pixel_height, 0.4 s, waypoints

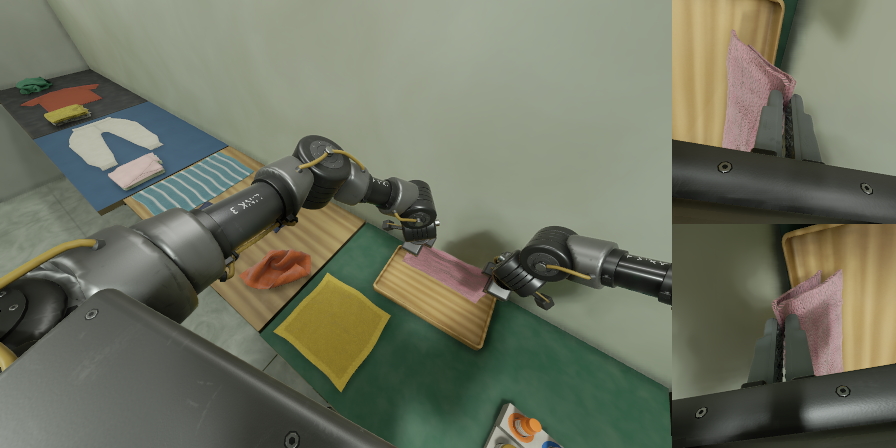R 440 633 362, 31 85 43, -49 53 -69, 5. L 259 633 492, 31 85 43, 50 -53 69, 5. Base. Head 25 48. Camera 815, 0 75 67, 100 0 0

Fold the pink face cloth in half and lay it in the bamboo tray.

R492271180505499497502 L419235181505499496502 B500500500
